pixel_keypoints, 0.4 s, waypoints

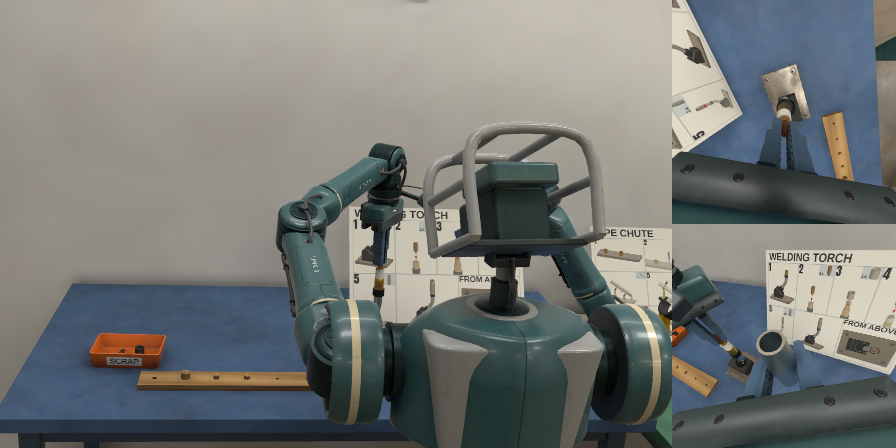R 269 18 1720, -54 31 78, 79 -13 60, 25. L 91 71 1731, -5 96 27, -44 22 -87, 8. Base. Camera 766, 5 -96 -27

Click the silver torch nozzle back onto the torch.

R669484500625513504632511496 L548467501533551502553549498 B500500500
